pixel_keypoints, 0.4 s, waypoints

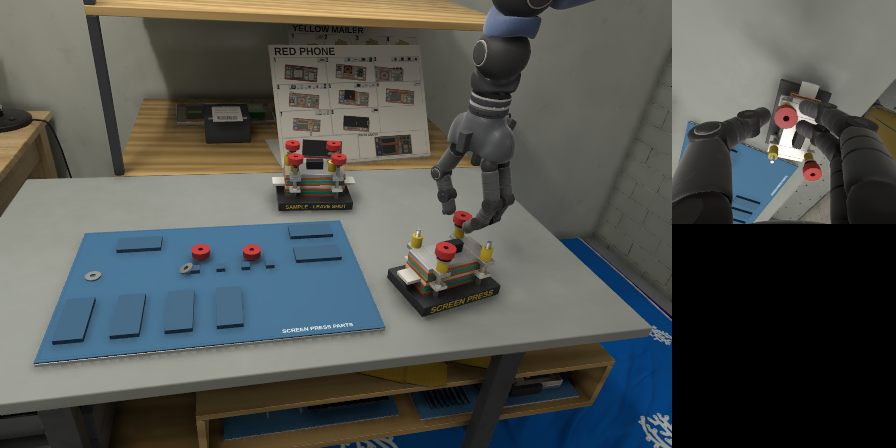R 218 -21 832, -7 85 53, 60 46 -65, 35, tips 0 -29 176, 15 29 178, -15 28 178. Base. Camera 522, 7 -85 -52

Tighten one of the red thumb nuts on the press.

R640385500609479480639484519t500501500i500500500m500501500 B500500500
